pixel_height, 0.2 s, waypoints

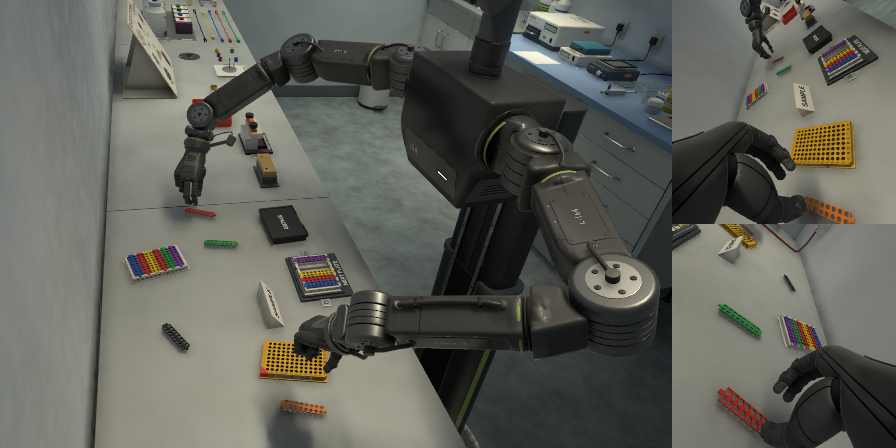R -269 754 1160, 0 100 0, -15 0 -99, 28, tips 13 19 104, 20 60 105, 5 59 105, -8 34 56, -18 33 50. L 57 682 598, 0 100 0, 66 0 -75, 24, tips 12 -21 104, 20 -57 105, 5 -58 105, -8 -34 56, -18 -33 50. Base. Camera 810, 7 56 82, 99 -12 0

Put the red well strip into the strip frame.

R195196056500500500499t500500500i500500499m500500500r500500499l500500499 L319361129500500500499t500499500i500499500m500499500r500500500l500500500 B500500500
